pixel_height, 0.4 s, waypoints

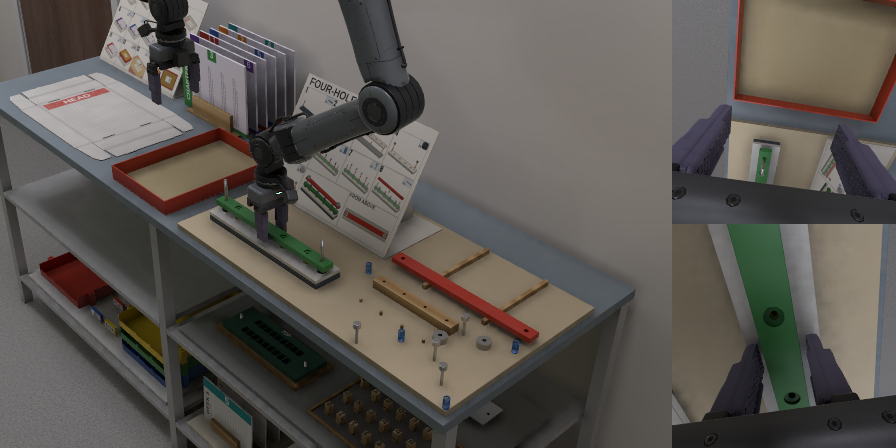R -119 1084 1707, 0 100 1, -74 0 -68, 42. L -357 880 1984, 0 100 0, 74 0 67, 94. Base. Camera 1145, 1 53 85, 100 -2 0

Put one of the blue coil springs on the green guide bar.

R275223081500500500500 L175091266 B500500500
